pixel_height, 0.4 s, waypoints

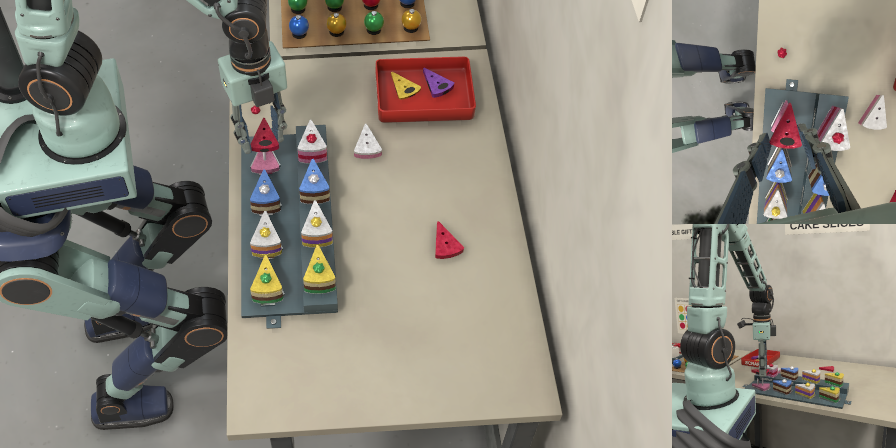R -153 1273 1083, 1 100 0, 91 -1 41, 47. Base. Camera 1365, -1 82 57, 100 2 0

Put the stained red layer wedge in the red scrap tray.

R300109119500508500496
